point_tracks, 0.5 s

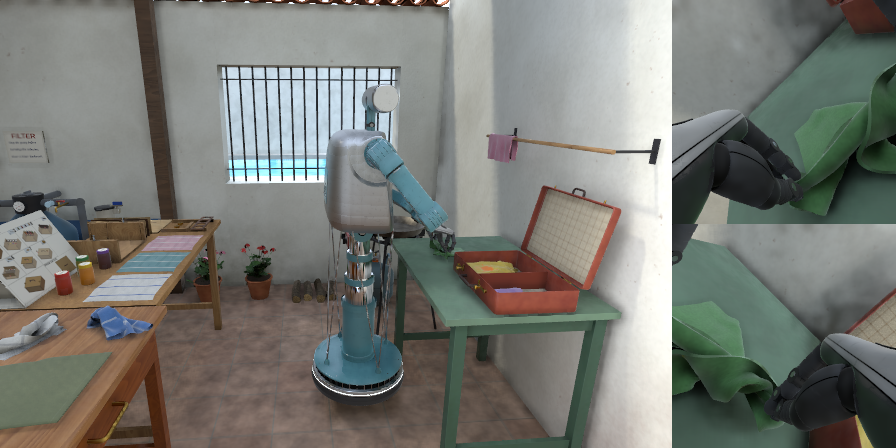R 518 117 1857, 17 94 28, 98 -19 4, 0, tips 10 43 124, 21 40 122, 4 56 127. L 502 69 2029, 17 94 29, -98 19 -4, 0, tips 13 -37 125, 20 -52 126, 2 -50 126. Base. Camera 682, 0 -96 -27
0: (443.0, 223.8, 1.823)
1: (443.4, 248.3, 1.856)
2: (447.5, 247.5, 1.857)
3: (0.010, 0.043, 0.124)
4: (0.021, 0.040, 0.122)
5: (0.004, 0.056, 0.127)
10: (430.6, 214.2, 1.994)
11: (431.0, 236.8, 2.029)
12: (434.8, 236.0, 2.029)
13: (0.013, -0.037, 0.125)
14: (0.020, -0.052, 0.126)
15: (0.002, -0.050, 0.126)
base: (0.000, 0.000, 0.000)

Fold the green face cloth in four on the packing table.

0: (428.7, 230.6, 1.825)
1: (429.3, 255.0, 1.859)
2: (433.5, 254.2, 1.860)
3: (0.018, 0.070, 0.111)
4: (0.018, 0.030, 0.116)
5: (0.005, 0.041, 0.120)
10: (417.6, 220.4, 1.997)
11: (418.2, 242.8, 2.031)
12: (422.0, 242.1, 2.032)
13: (0.019, -0.070, 0.111)
14: (0.019, -0.033, 0.117)
15: (0.005, -0.039, 0.120)
